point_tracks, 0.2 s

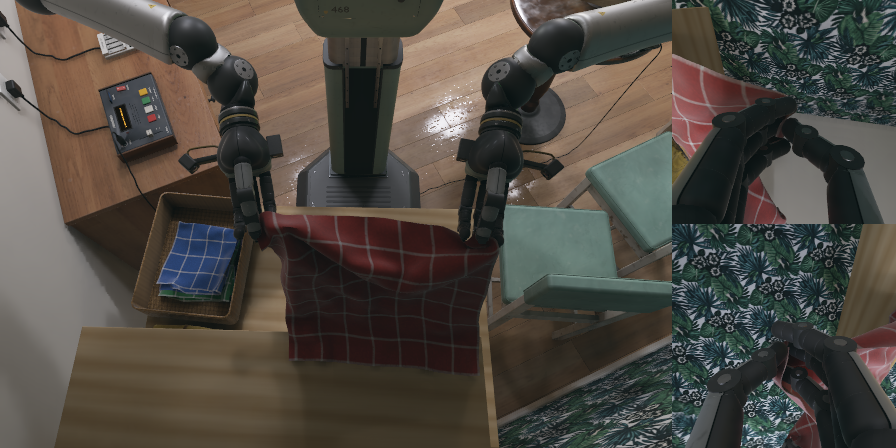R -115 4 659, 19 95 -24, 0 24 97, 0, tips 0 -6 146, 23 -1 144, 0 11 149, -23 -5 145. L 204 12 648, -23 95 -21, -7 -23 -97, 0, tips 0 6 144, 23 1 145, 0 -7 148, -23 1 144. Base. Camera 2008, -3 -38 -93
0: (242.1, 148.4, 0.688)
1: (252.5, 224.3, 0.650)
2: (254.9, 227.6, 0.669)
3: (0.000, -0.006, 0.146)
4: (0.023, -0.001, 0.144)
5: (0.000, 0.011, 0.149)
6: (-0.023, -0.005, 0.145)
10: (494.9, 152.8, 0.673)
11: (482.8, 230.3, 0.639)
12: (479.4, 233.3, 0.658)
13: (0.000, 0.006, 0.144)
14: (0.023, 0.001, 0.145)
15: (0.000, -0.007, 0.148)
16: (-0.023, 0.001, 0.144)
base: (0.000, 0.000, 0.000)

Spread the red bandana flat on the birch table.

0: (240.2, 135.5, 0.674)
1: (250.1, 211.8, 0.634)
2: (252.7, 215.7, 0.653)
3: (0.000, 0.007, 0.139)
4: (0.023, -0.001, 0.145)
5: (0.000, -0.002, 0.144)
6: (-0.023, -0.006, 0.144)
10: (498.2, 140.0, 0.659)
11: (486.3, 218.0, 0.623)
12: (482.7, 221.7, 0.642)
13: (0.000, -0.002, 0.140)
14: (0.023, 0.002, 0.144)
15: (0.000, 0.004, 0.144)
